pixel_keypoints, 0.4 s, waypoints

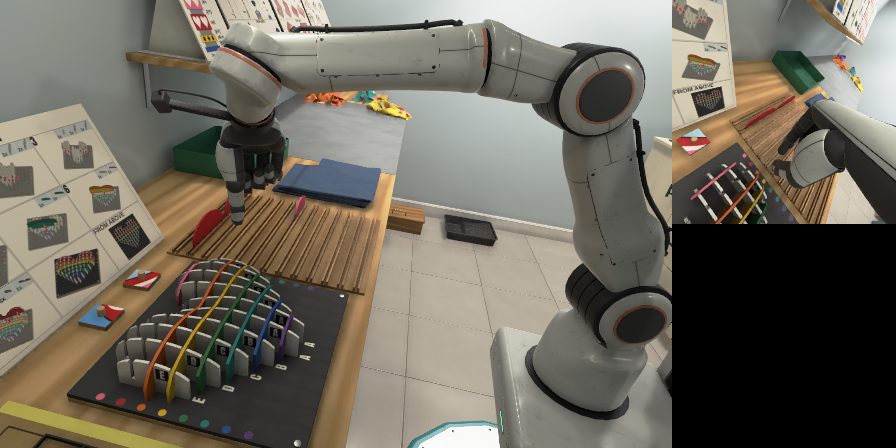R -174 -25 736, -11 89 43, -18 -45 88, 2, tips 21 50 176, 22 84 178, 9 62 106, -14 57 93, -30 55 85. Base. Camera 1302, 12 -88 -46

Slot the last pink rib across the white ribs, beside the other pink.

R426372553418471538425465544t500501500i500500500m500500500r500500500l500500499 B500500500
